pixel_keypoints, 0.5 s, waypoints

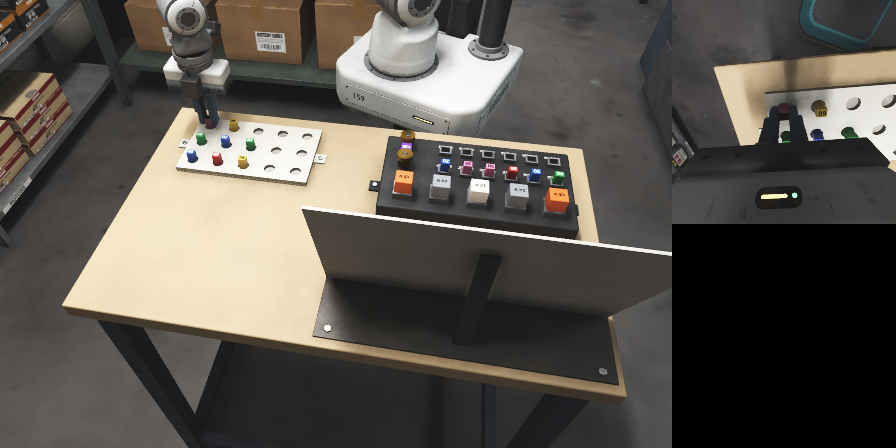R -253 -213 1035, 1 65 76, 98 13 -12, 13. Base. Camera 679, -2 -65 -76

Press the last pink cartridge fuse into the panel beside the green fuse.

R390218432395305438406307439
